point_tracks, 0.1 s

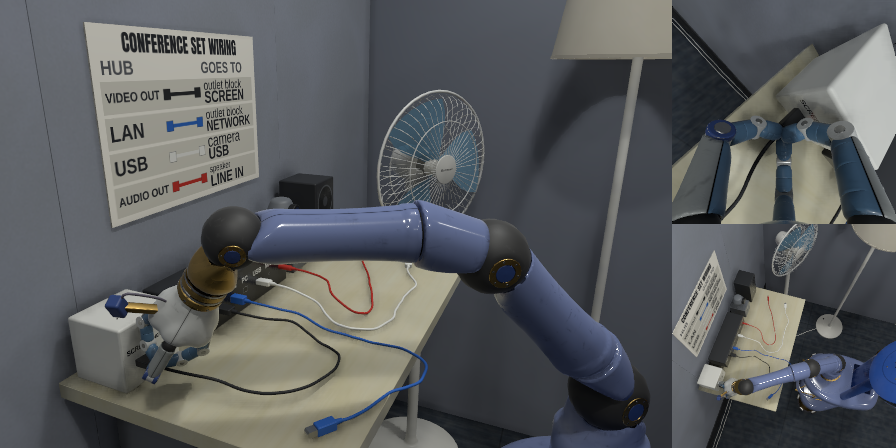R -252 196 715, -53 72 46, 8 -50 86, 1, tips 0 -10 133, 4 2 130, -9 5 133. Base. Camera 441, 0 -96 -30
0: (188.7, 308.2, 0.660)
1: (152.0, 368.5, 0.706)
2: (157.8, 357.5, 0.724)
3: (0.000, -0.010, 0.133)
4: (0.004, 0.002, 0.130)
5: (-0.009, 0.005, 0.133)
base: (0.000, 0.000, 0.000)

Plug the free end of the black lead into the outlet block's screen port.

0: (190.8, 309.3, 0.660)
1: (154.1, 369.0, 0.706)
2: (159.6, 358.5, 0.724)
3: (0.000, -0.001, 0.127)
4: (-0.002, -0.001, 0.126)
5: (0.002, -0.001, 0.124)
base: (0.000, 0.000, -0.001)
